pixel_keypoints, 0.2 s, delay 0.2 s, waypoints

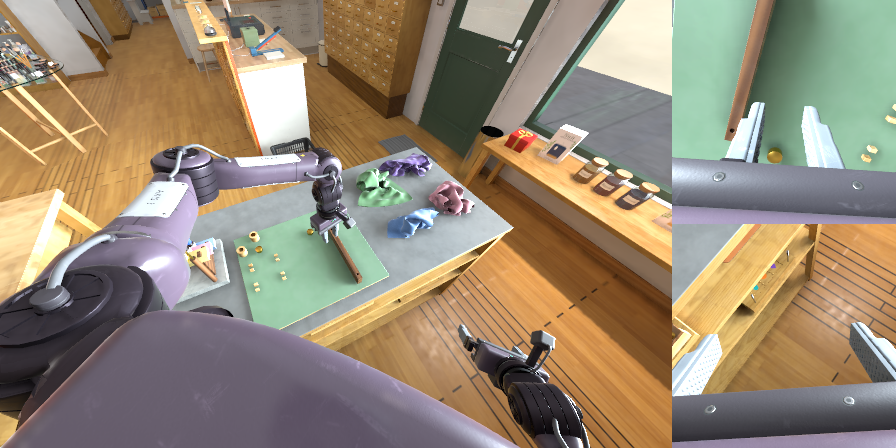R 368 283 541, 27 0 96, 91 32 -25, 110. L -20 40 767, 2 62 78, -77 50 -38, 32. Base. Camera 795, 0 -61 -79

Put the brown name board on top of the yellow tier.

R675721499622655499680692500 L505482505497521508510511503 B500500500
